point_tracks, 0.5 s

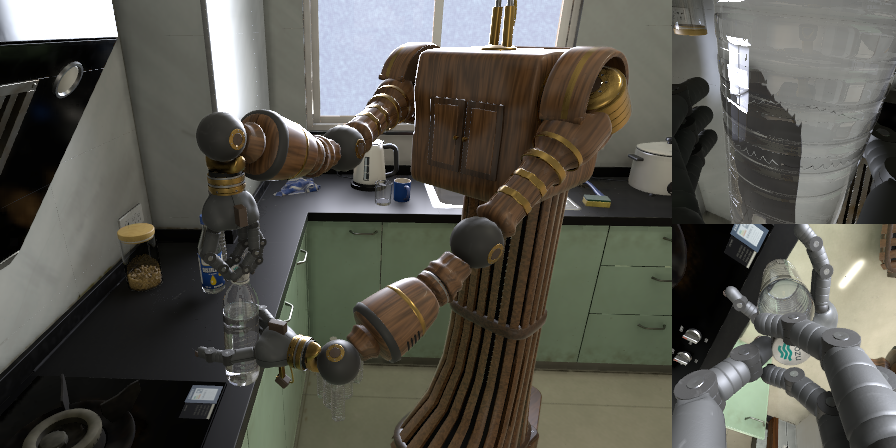R -175 79 818, 2 92 39, 83 -23 51, 25, tips 0 -16 144, 23 -11 139, 0 27 147, -23 -13 139. L -211 208 894, -93 -14 35, -38 36 -85, 111, tips 0 65 145, 23 -64 146, 0 -64 147, -23 -63 147. Camera 714, -1 -92 -39
0: (228.1, 203.8, 0.772)
1: (223.1, 271.6, 0.807)
2: (247.0, 264.5, 0.830)
3: (0.000, -0.016, 0.144)
4: (0.023, -0.011, 0.139)
5: (0.000, 0.027, 0.147)
6: (-0.023, -0.013, 0.139)
10: (280.3, 346.2, 0.852)
11: (203.8, 352.2, 0.838)
12: (243.5, 313.8, 0.951)
13: (0.000, 0.065, 0.145)
14: (0.023, -0.064, 0.146)
15: (0.000, -0.064, 0.147)
16: (-0.023, -0.063, 0.147)

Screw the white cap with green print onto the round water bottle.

0: (231.1, 203.4, 0.769)
1: (229.9, 270.3, 0.808)
2: (245.8, 265.5, 0.823)
3: (0.000, 0.005, 0.135)
4: (0.023, -0.010, 0.139)
5: (0.000, -0.009, 0.132)
6: (-0.023, -0.013, 0.138)
10: (280.5, 345.9, 0.853)
11: (203.9, 351.8, 0.838)
12: (243.8, 313.4, 0.951)
13: (0.000, 0.066, 0.145)
15: (0.000, -0.064, 0.146)
16: (-0.023, -0.064, 0.147)
